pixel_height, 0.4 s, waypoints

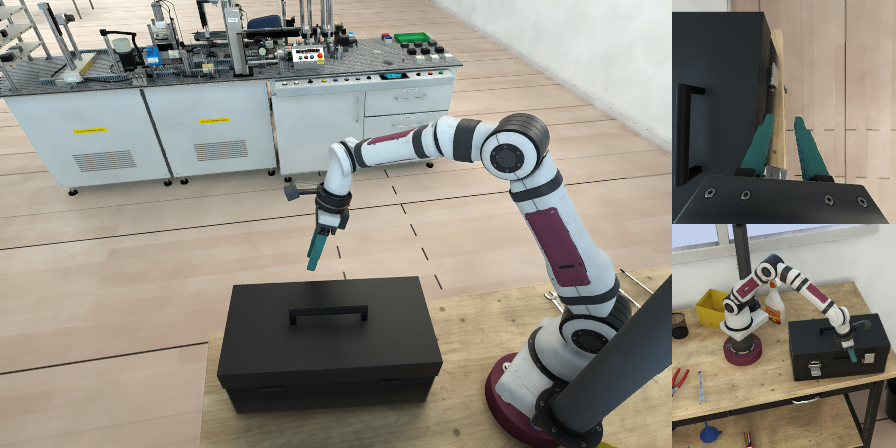R -53 590 539, -29 95 -15, -6 14 99, 30. Camera 775, 0 67 74, 100 0 0

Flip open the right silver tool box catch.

R276259197500500505500
